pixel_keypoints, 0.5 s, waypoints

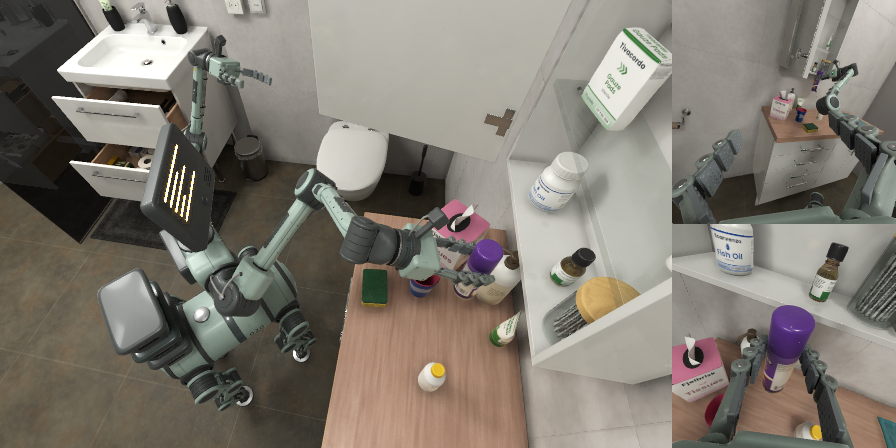R 262 75 623, 92 20 33, 3 82 -58, 46. L -241 -431 1033, 83 47 -29, -49 39 -78, 116. Camera 1860, -4 -57 -82

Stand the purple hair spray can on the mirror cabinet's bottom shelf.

R595457381653470374660510380 L392269500
